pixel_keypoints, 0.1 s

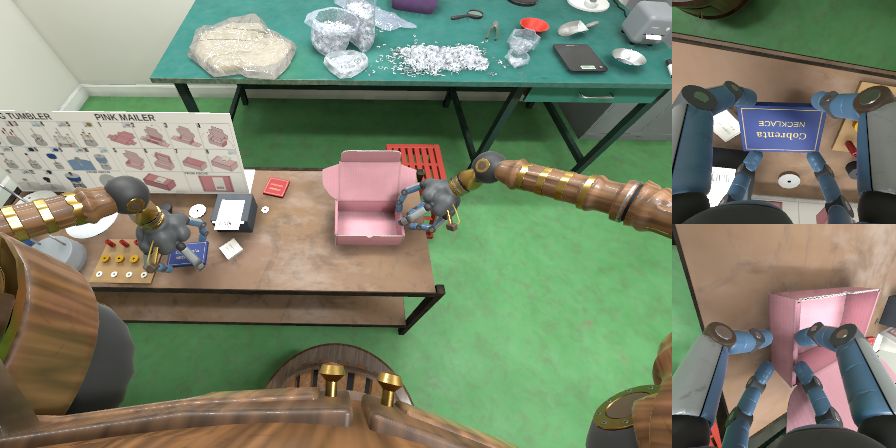R 231 -23 941, -57 43 70, -58 -81 2, 48, tips 0 -34 179, 34 0 179, 0 34 179, -33 0 179. L -444 86 858, -1 52 85, -60 68 -42, 100, tips 0 59 178, 61 3 178, -2 -60 178, -64 -2 178. Base. Camera 857, 0 -52 -85

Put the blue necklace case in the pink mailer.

R599462504575501504565478504t500500500i499497501m496499501r500500500 L340495468343548474373509468t500491498i490493498m505512498r514507498 B500500500
